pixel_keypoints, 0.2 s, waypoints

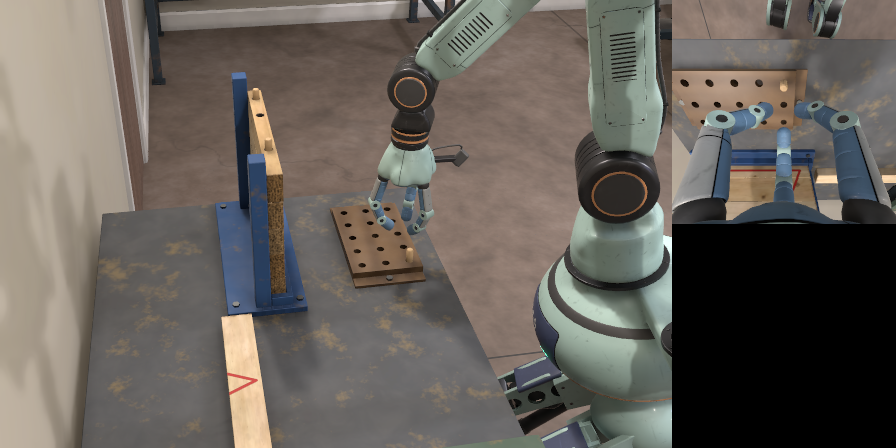R 112 -5 1400, -3 83 55, -33 51 -79, 29, tips 0 -23 147, 19 11 146, -19 11 146. Base. Camera 876, 1 -83 -56

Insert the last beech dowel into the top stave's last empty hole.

R578424513578502514569527512t500500499i500500500m499500500 B500500500
